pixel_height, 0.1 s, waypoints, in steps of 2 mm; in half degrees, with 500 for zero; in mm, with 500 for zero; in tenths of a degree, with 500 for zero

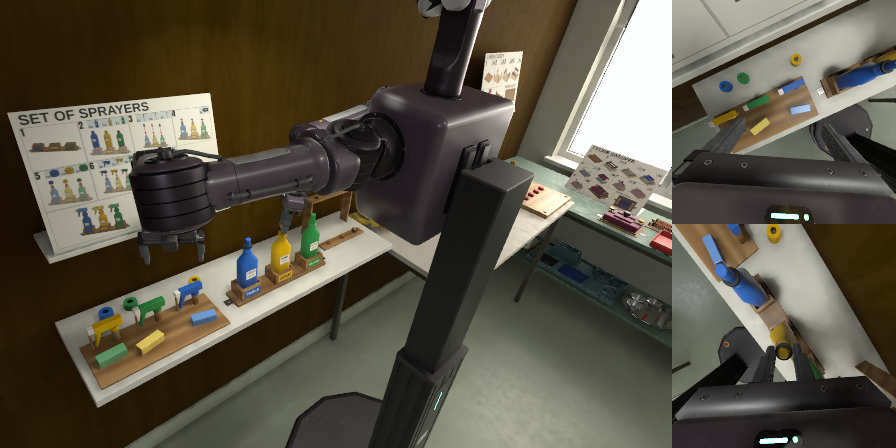R -69 684 1037, -17 98 -5, -24 1 97, 24. L -309 640 784, -7 96 25, 97 0 26, 110. Base. Camera 1691, 7 53 84, 99 -13 0

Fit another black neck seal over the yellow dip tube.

R282225503499500502493 L173256525500499500500 B500500500
